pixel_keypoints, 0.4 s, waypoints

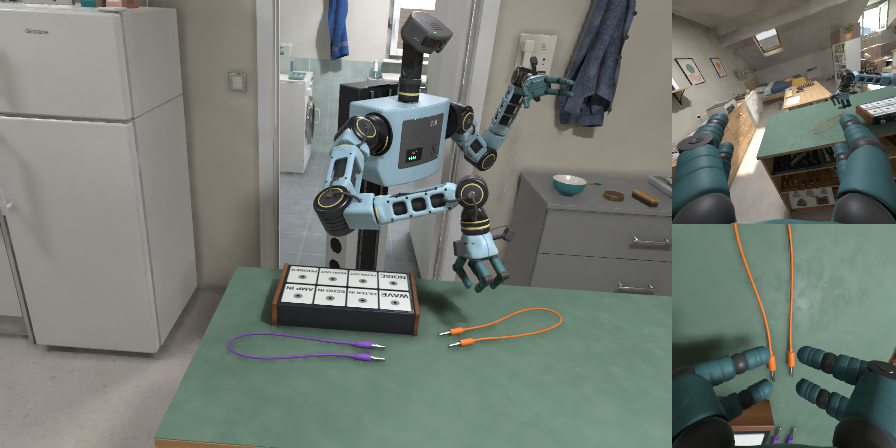R 316 147 1099, 14 97 18, 29 14 -95, 22, tips 19 -19 109, 19 19 109, -19 19 109, -19 -19 109. L 643 -394 1534, 0 48 -88, -97 22 12, 112, tips 19 66 131, 19 -66 131, -19 -66 131, -19 66 131. Base. Camera 1534, 5 -91 -41

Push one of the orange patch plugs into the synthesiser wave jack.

R647563498631625521645642522t500500500i500500500m500500500r500500500 L696291500688313500731297500 B500500500
